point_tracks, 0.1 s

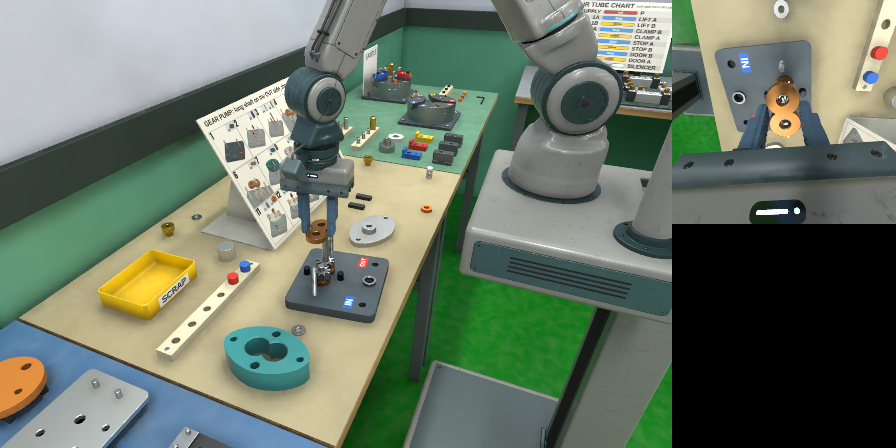R -30 4 774, 0 85 53, -97 -13 22, 34. Base. Camera 550, 0 -85 -52
0: (315.8, 160.4, 0.711)
1: (332.9, 227.7, 0.768)
2: (302.6, 223.4, 0.780)
base: (0.000, 0.000, 0.000)

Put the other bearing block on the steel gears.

0: (315.8, 162.8, 0.713)
1: (330.4, 229.4, 0.771)
2: (305.0, 225.8, 0.781)
